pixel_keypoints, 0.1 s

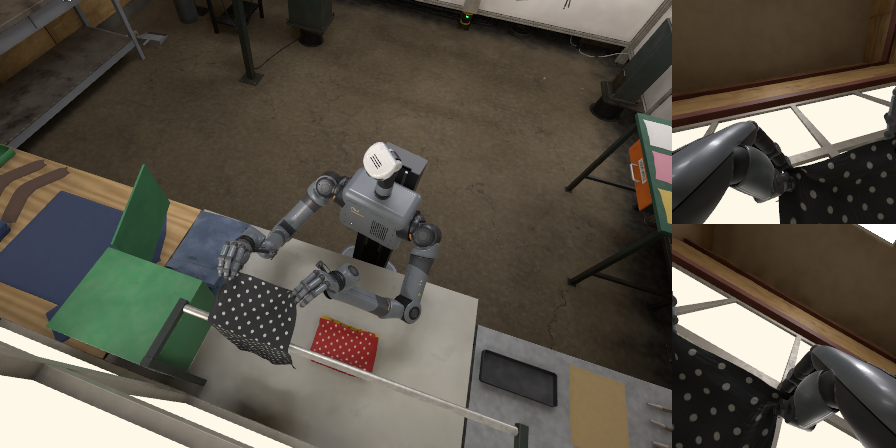R -293 140 936, -15 78 -61, 6 -61 -79, 0, tips 15 37 124, 24 49 124, 6 50 126, -13 47 121. L -107 198 914, -74 49 -45, -12 56 82, 0, tips 16 -40 124, 24 -52 125, 6 -50 126, -13 -47 121. Base. Camera 2290, 5 -51 -86

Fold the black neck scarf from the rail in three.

R410511468396566465395560464t508541477i498476486m500485492r500500500 L496560468462600464462594464t507458476i498525487m500515491r499499500
